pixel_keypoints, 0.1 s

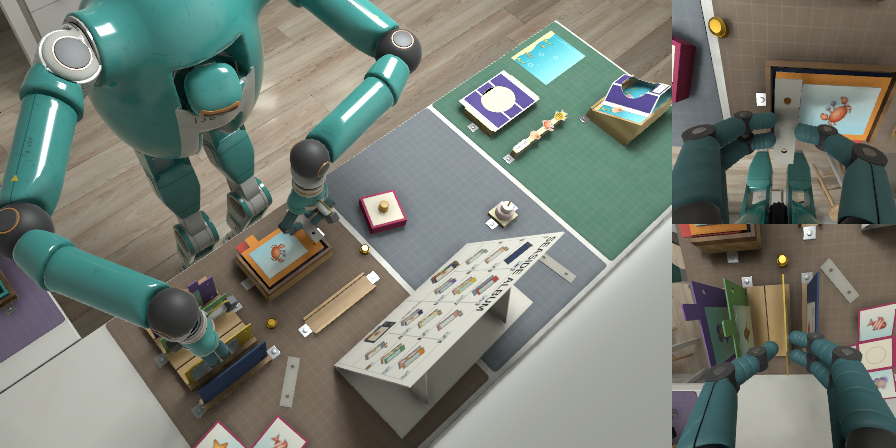R -226 213 1087, 3 37 93, 65 70 -30, 12, tips 0 -15 145, 12 14 147, -12 14 147. L -65 -1 1297, -8 49 87, -76 53 -37, 17, tips 0 19 130, 12 -15 131, -12 -15 131. Base. Camera 2016, 6 -49 -87

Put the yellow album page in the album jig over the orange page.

R357656501367665501379689500t500500500i500501500m500500500 L471453500465502502473494498t500492496i500506498m500506498
